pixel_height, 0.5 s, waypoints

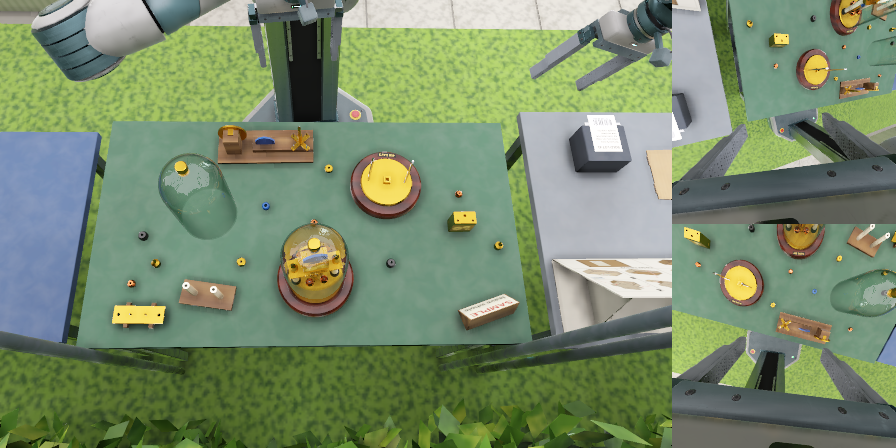R -50 777 627, 0 100 0, -99 0 -14, 128. L 494 828 626, -41 91 3, -91 -41 -10, 128. Base. Camera 1189, 3 94 34, 100 -3 0

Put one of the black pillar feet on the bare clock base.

R298054412500500500500 L590094397497495452500 B500500500
